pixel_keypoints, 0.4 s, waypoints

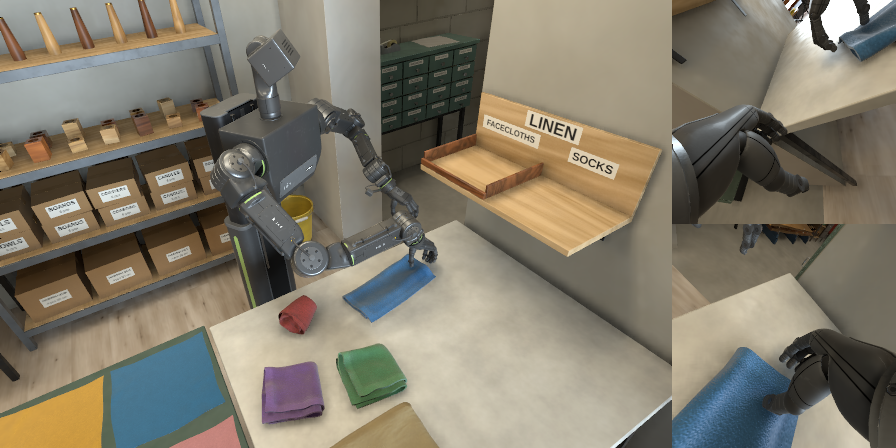R 265 118 1292, -2 85 53, 81 -30 50, 47, tips 13 10 104, 18 69 105, 3 69 105, -11 70 102, -23 71 92. L 250 -26 1486, 19 83 52, -84 -14 53, 60, tips 13 -3 105, 18 -76 106, 3 -75 105, -11 -76 102, -23 -77 91. Base. Camera 907, -8 -81 -58

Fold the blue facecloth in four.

R585498484572551488590539487t500499500i500501500m500500500r500500500l499501499 L562446500t500500500i500500500m500499500r500500500l500500500
